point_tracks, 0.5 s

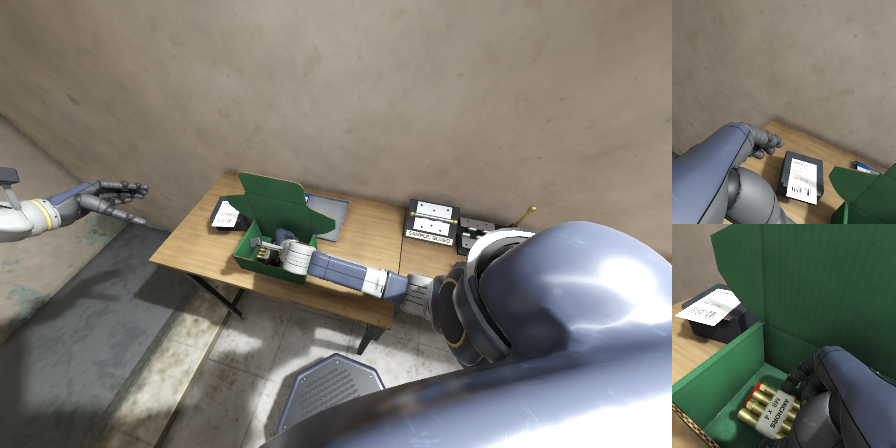R -212 87 733, -55 50 67, 1 -80 60, 38, tips 16 8 124, 14 77 125, 6 45 63, -10 43 56, -22 41 51. L -458 -47 527, 67 15 72, 43 72 -55, 96, tips 15 12 123, 21 -106 124, 4 -106 125, -13 -107 122, -28 -104 102. Base. Camera 685, 0 -60 -80
0: (285.1, 232.6, 0.653)
1: (268.5, 257.6, 0.716)
2: (271.9, 242.2, 0.751)
3: (0.016, 0.008, 0.124)
4: (0.014, 0.077, 0.125)
5: (0.006, 0.045, 0.063)
6: (-0.010, 0.043, 0.056)
7: (-0.022, 0.041, 0.051)
10: (60.5, 189.8, 0.440)
11: (138.8, 220.6, 0.495)
12: (141.2, 187.4, 0.559)
13: (0.015, 0.012, 0.123)
14: (0.021, -0.106, 0.124)
15: (0.004, -0.106, 0.125)
16: (-0.013, -0.107, 0.122)
17: (-0.028, -0.104, 0.102)
base: (0.000, 0.000, 0.000)

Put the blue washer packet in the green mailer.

0: (285.2, 230.5, 0.641)
1: (268.8, 256.7, 0.704)
2: (272.1, 240.5, 0.740)
3: (0.015, 0.008, 0.124)
4: (0.015, 0.084, 0.125)
5: (0.006, 0.044, 0.073)
6: (-0.010, 0.040, 0.063)
7: (-0.022, 0.040, 0.056)
10: (60.6, 189.7, 0.440)
11: (138.8, 220.5, 0.495)
12: (141.3, 187.4, 0.559)
